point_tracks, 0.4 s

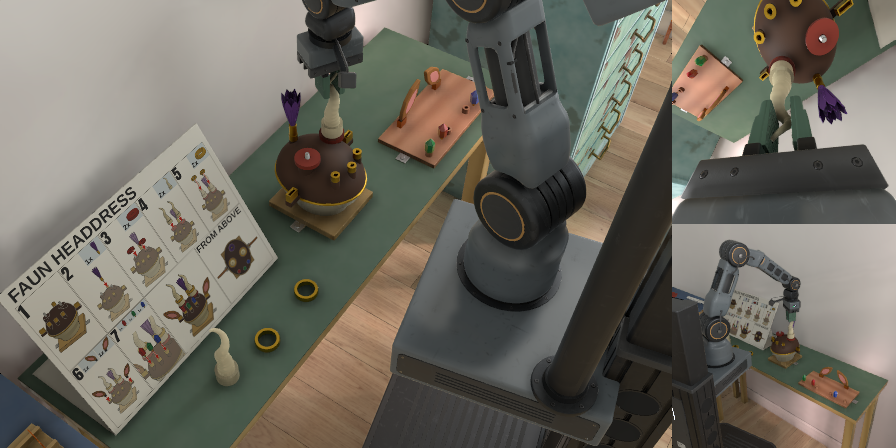R -10 -236 1331, -1 62 78, -90 34 -28, 17. Base. Camera 1152, 0 -63 -78
0: (329.1, 25.5, 1.237)
1: (338.8, 80.3, 1.336)
2: (319.1, 86.8, 1.326)
base: (0.000, 0.000, 0.000)

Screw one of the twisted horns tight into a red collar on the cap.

0: (328.4, 25.5, 1.241)
1: (334.8, 84.9, 1.332)
2: (323.8, 81.6, 1.337)
